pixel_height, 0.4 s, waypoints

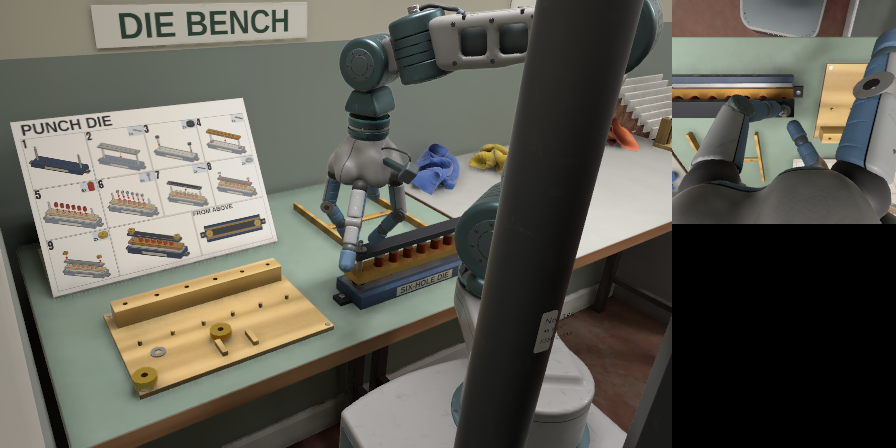R 55 398 773, 0 100 0, -98 0 21, 20, tips 0 -20 157, 124 0 138, 0 19 158, -124 0 139. Base. Camera 514, 2 44 90, 100 -4 0

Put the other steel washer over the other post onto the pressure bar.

R349219126500500500499t500500500i501500500m500500500r500500500 B500500500
